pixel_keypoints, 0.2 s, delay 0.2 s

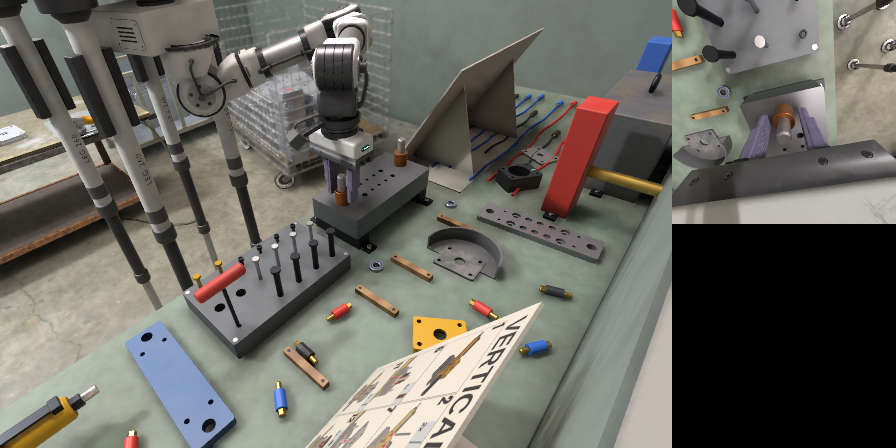R 13 -63 709, 5 78 62, -72 -40 56, 40. Base. Camera 1343, -5 -78 -62

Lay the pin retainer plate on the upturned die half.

R502328462518432465493415467
